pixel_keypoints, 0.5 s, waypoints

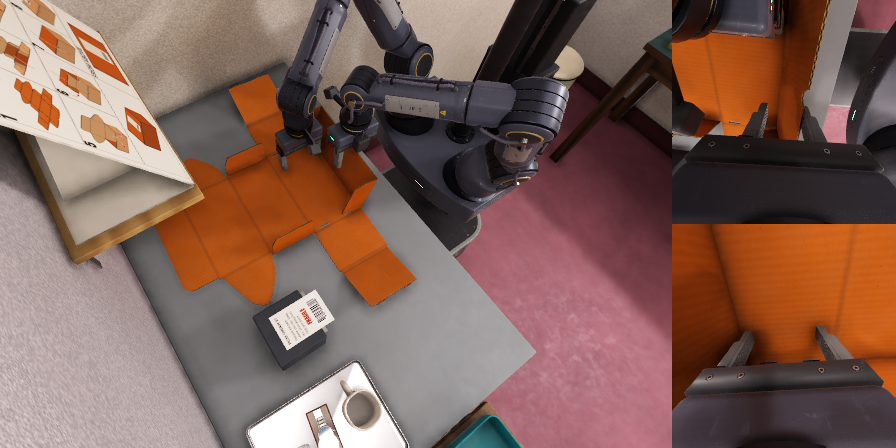R -97 -178 1049, -5 44 90, -84 47 -28, 90. L 28 -165 960, -10 46 88, 83 -45 33, 45. Base. Camera 1685, 5 -44 -90

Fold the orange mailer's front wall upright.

R462360506482388506445417504 L514358510513403502505407518 B500500500
